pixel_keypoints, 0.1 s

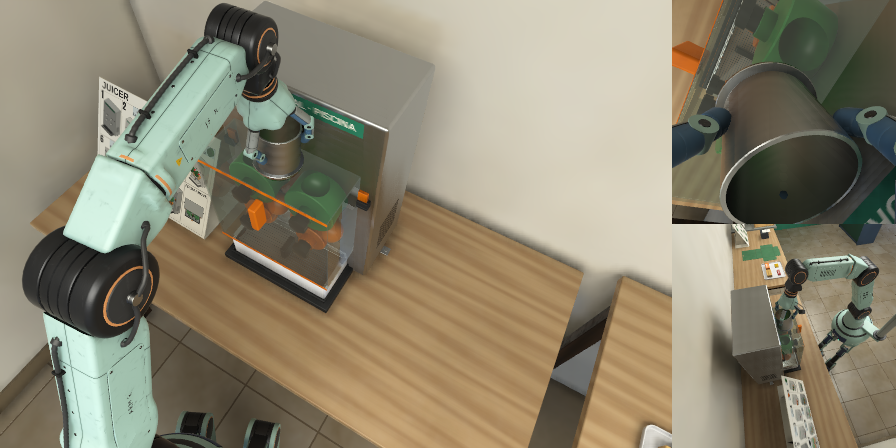R -108 -159 830, 6 33 94, 51 -82 25, 80, tips 0 -49 146, 41 23 146, -42 23 146. Base. Camera 1095, 2 -53 -84

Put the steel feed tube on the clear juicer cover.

R424313501429397505453342498t500521496i462485487m538486487
